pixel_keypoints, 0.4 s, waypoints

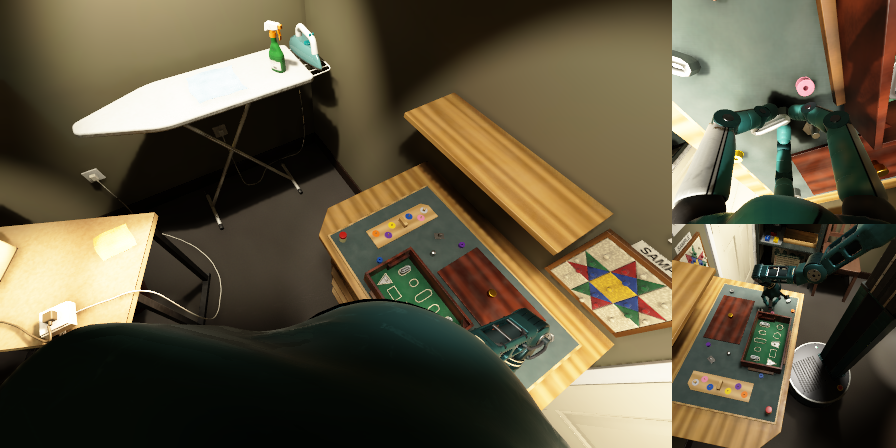R 398 394 790, 1 47 88, 37 -83 43, 17, tips 0 -17 152, 13 7 151, -15 9 152. Base. Camera 917, 0 -52 -86

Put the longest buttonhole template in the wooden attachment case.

R660703495639711499640699491t500505498i495497497m507494497 B500500499
